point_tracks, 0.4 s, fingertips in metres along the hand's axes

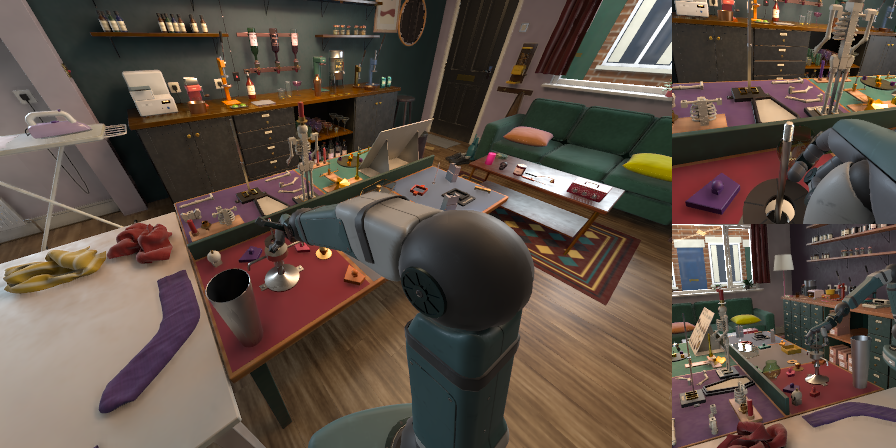R -188 50 708, -57 61 55, 7 -63 77, 33, tips 15 14 112, 16 79 110, 6 45 63. Camera 1455, 0 -78 -62
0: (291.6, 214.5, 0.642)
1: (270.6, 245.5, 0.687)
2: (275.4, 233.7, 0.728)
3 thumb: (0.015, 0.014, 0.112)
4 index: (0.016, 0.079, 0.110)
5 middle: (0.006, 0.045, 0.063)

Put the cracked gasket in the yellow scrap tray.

0: (290.8, 210.1, 0.632)
1: (270.2, 240.1, 0.684)
2: (273.7, 231.7, 0.712)
3 thumb: (0.016, 0.031, 0.107)
4 index: (0.019, 0.063, 0.104)
